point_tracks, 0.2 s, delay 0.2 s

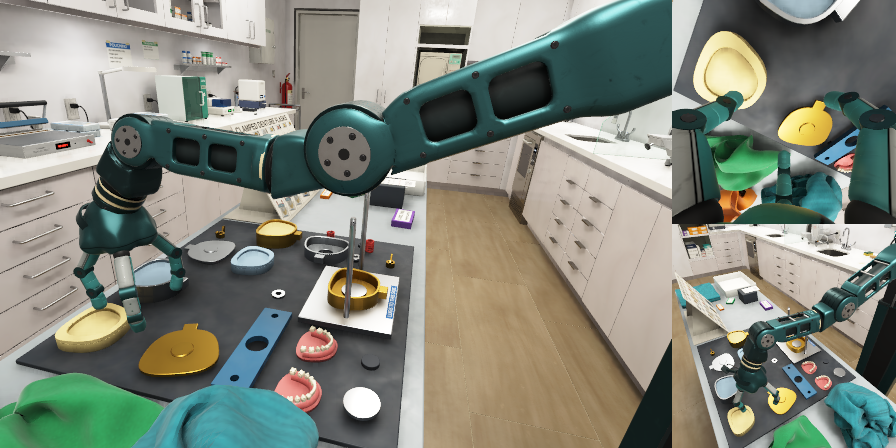R -295 114 550, 4 93 35, 100 -2 -8, 104, tips 0 -61 153, 52 30 152, -52 30 152. Base. Camera 1287, 5 -92 -38
0: (117.1, 224.3, 0.507)
1: (98.0, 299.2, 0.555)
2: (177.5, 299.3, 0.545)
3: (0.000, -0.061, 0.153)
4: (0.052, 0.030, 0.152)
5: (-0.052, 0.030, 0.152)
base: (0.000, 0.000, 0.000)

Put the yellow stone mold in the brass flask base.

0: (118.1, 228.7, 0.510)
1: (98.8, 302.9, 0.557)
2: (178.2, 303.1, 0.547)
